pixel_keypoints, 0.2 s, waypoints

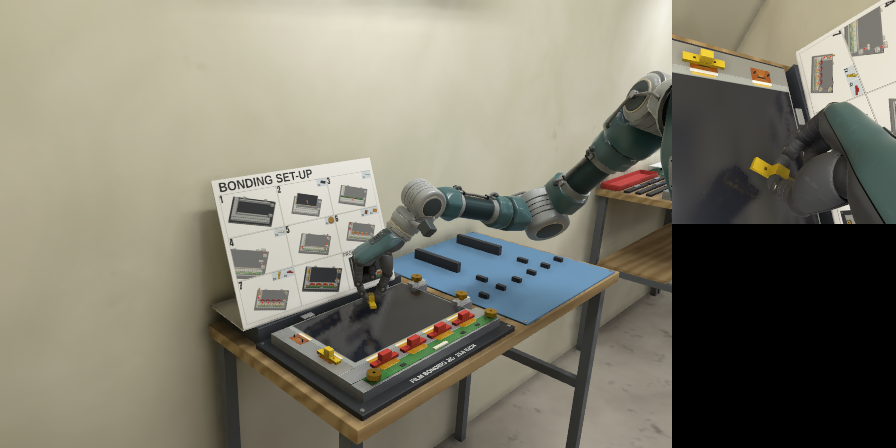R 73 146 1132, 0 95 31, -99 4 -12, 0, tips 15 36 124, 16 58 125, 7 45 63, -10 42 56, -22 42 51. Base. Camera 565, 1 -95 -30

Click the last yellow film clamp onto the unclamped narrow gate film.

R511529475514612476507613474t502513496i502488496m500500500r500499500l500500500 B500500500
